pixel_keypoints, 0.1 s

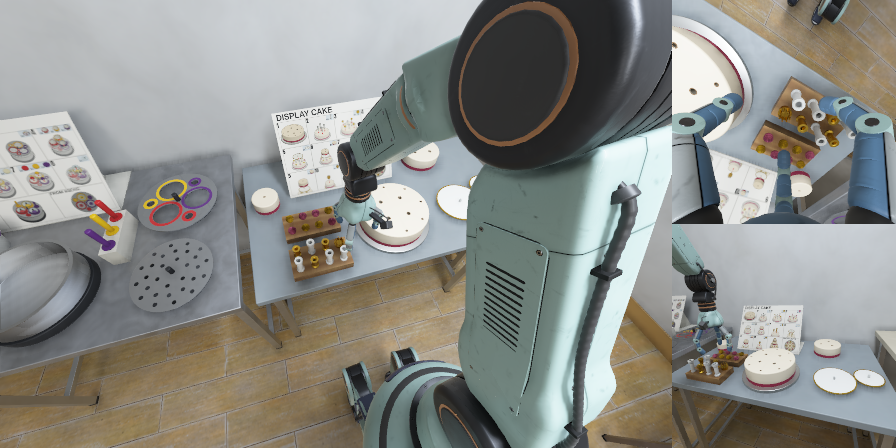R 49 17 690, 1 57 82, -96 22 -15, 94, tips 0 -60 147, 45 26 147, -45 26 147. Base. Camera 746, 0 -57 -82

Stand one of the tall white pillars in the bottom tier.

R512482535526515528494527532t500508500i490494500m510494500
